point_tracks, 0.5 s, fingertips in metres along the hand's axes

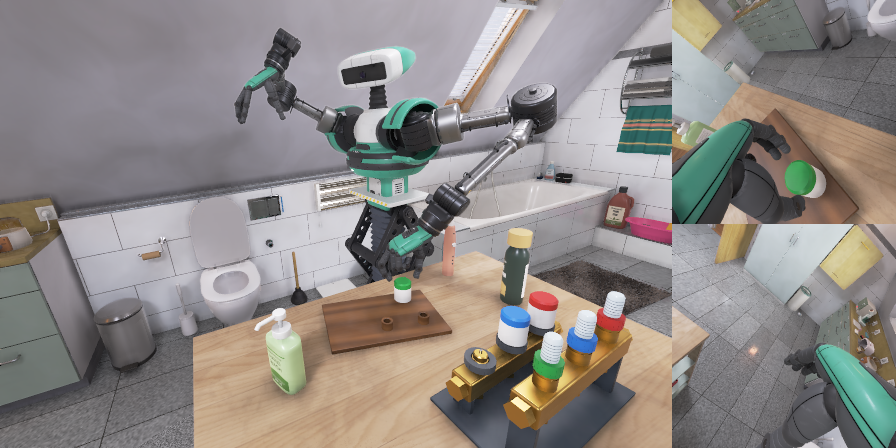R -212 -309 896, 7 94 34, -88 22 -41, 96, tips 15 -12 123, 21 106 124, 4 106 125, -13 107 122, -28 104 102. L 170 127 789, 6 94 33, 100 -4 -5, 53, tips 15 -13 125, 24 -81 126, 6 -81 125, -10 -40 66, -21 -39 59. Base. Camera 1393, -7 -94 -34
0: (255.3, 70.6, 0.855)
1: (281.0, 115.0, 0.920)
2: (241.6, 117.9, 0.872)
3 thumb: (0.015, -0.012, 0.123)
4 index: (0.021, 0.106, 0.124)
5 middle: (0.004, 0.106, 0.125)
6 ring: (-0.013, 0.107, 0.122)
7 little: (-0.028, 0.104, 0.102)
10: (402.3, 229.0, 0.749)
11: (416.2, 272.4, 0.787)
12: (387.2, 273.4, 0.791)
13 thumb: (0.015, -0.013, 0.125)
14 index: (0.024, -0.081, 0.126)
15 middle: (0.006, -0.081, 0.125)
16 ring: (-0.010, -0.040, 0.066)
17 little: (-0.021, -0.039, 0.059)
base: (0.000, 0.000, 0.000)

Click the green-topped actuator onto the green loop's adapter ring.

0: (255.4, 70.6, 0.856)
1: (281.0, 114.9, 0.921)
2: (241.7, 117.8, 0.873)
10: (402.1, 229.3, 0.750)
11: (416.2, 272.7, 0.788)
12: (387.0, 273.7, 0.792)
14 index: (0.024, -0.082, 0.126)
17 little: (-0.022, -0.040, 0.059)
